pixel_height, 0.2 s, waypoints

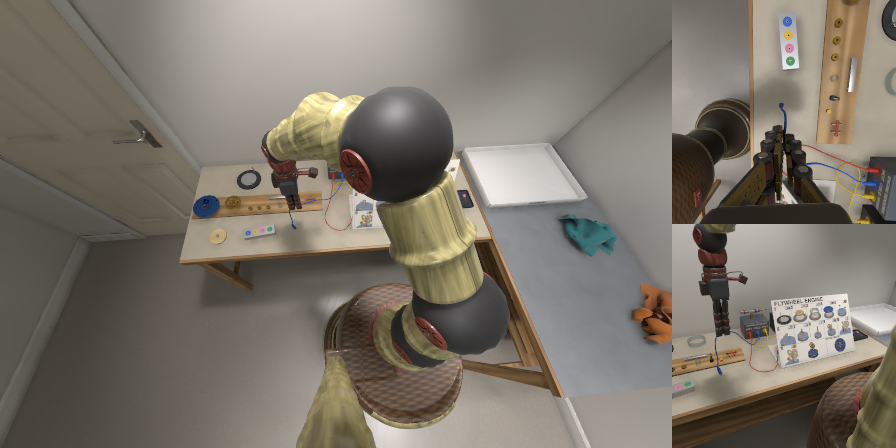R -146 695 435, -1 100 0, -16 0 99, 2. Base. Camera 928, 0 89 45, 100 0 0

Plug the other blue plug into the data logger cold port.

R291200233501514500498
